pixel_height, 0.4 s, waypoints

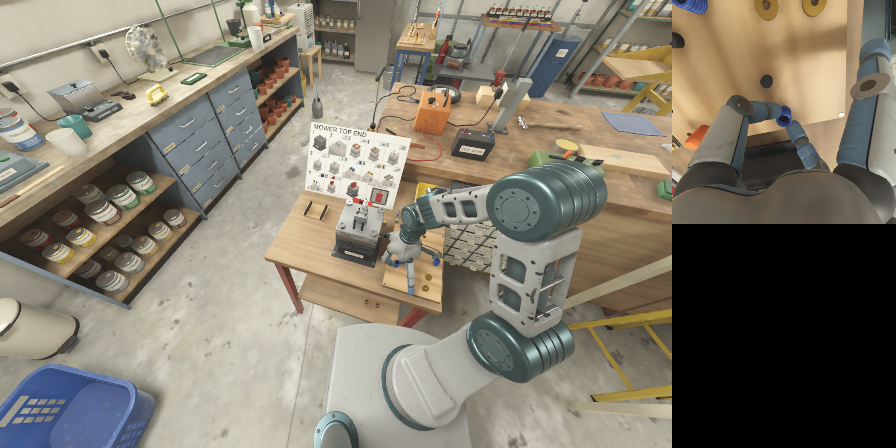R 219 719 375, 0 100 0, -97 0 -22, 16, tips 0 -18 157, 112 0 147, 0 17 157, -113 0 147. Base. Camera 747, 0 80 60, 100 0 0

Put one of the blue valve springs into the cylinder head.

R400253083500500500485t500505498i493500505m500492496r508500506 B500500500
